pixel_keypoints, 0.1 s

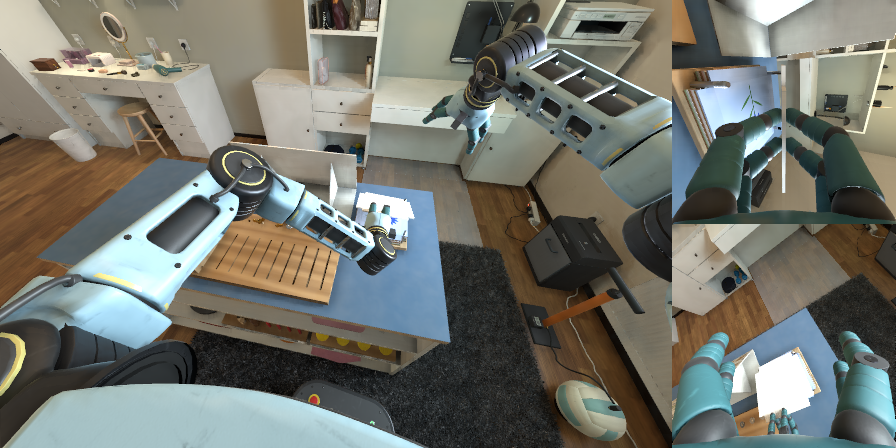R 292 -237 559, 14 5 99, 76 63 -14, 112, tips 19 -66 131, 19 66 131, -19 66 131, -19 -66 131. L 124 -33 677, 17 -45 87, 14 -87 -48, 0, tips 19 7 131, 19 -8 130, -19 -7 131, -19 7 131. Base. Head 17 50. Camera 1430, 0 -64 -76

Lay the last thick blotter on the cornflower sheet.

R638314500594335500637380500t500500500i500500500m500500500r500500500 L539514510t500488494i500522487m500522487r500479487 B500500500
